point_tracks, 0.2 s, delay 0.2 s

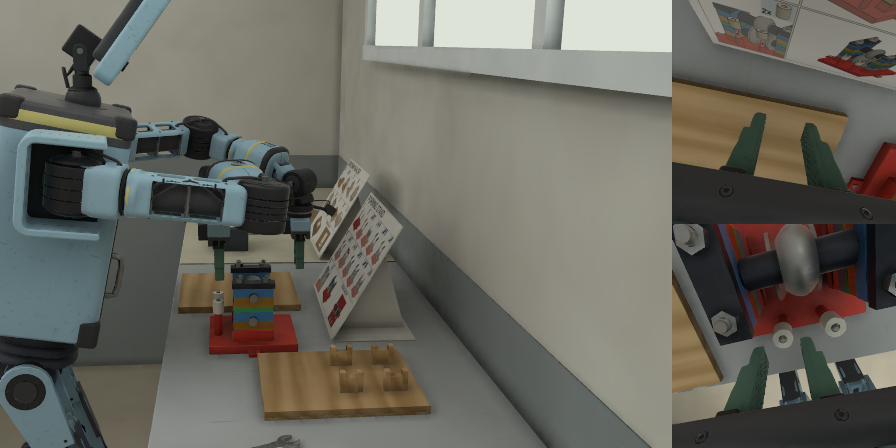R -261 108 1818, -1 98 21, 14 21 -97, 32. L -95 98 2094, -2 98 22, 14 22 -97, 35. Base. Camera 648, 3 -98 -22
0: (217.6, 219.0, 1.793)
1: (218.5, 268.3, 1.843)
2: (218.5, 274.7, 1.793)
10: (298.3, 215.4, 2.068)
11: (299.0, 263.8, 2.067)
12: (297.0, 258.1, 2.121)
base: (0.000, 0.000, 0.000)

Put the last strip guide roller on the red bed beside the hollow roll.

0: (224.9, 177.5, 1.756)
1: (225.5, 226.3, 1.834)
2: (225.4, 237.5, 1.727)
10: (298.4, 215.4, 2.068)
11: (299.0, 263.8, 2.067)
12: (297.0, 258.2, 2.121)
